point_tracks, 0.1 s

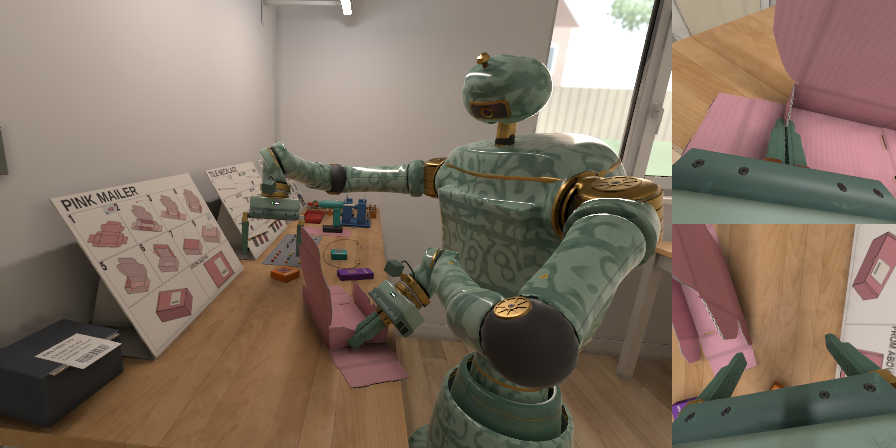R -146 61 808, -4 100 -8, -97 -6 -24, 110. L 34 213 649, -79 61 -9, -31 -26 92, 1. Base. Camera 377, 5 -97 -24
0: (273.9, 197.8, 0.818)
1: (299.4, 250.6, 0.824)
2: (242.0, 248.5, 0.793)
10: (403.8, 297.6, 0.660)
11: (351.6, 335.5, 0.659)
12: (355.8, 342.0, 0.639)
base: (0.000, 0.000, 0.000)

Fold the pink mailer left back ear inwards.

0: (297.9, 199.3, 0.851)
1: (318.9, 251.9, 0.845)
2: (264.1, 245.6, 0.826)
10: (402.5, 301.5, 0.661)
11: (350.9, 339.9, 0.659)
12: (354.8, 346.1, 0.641)
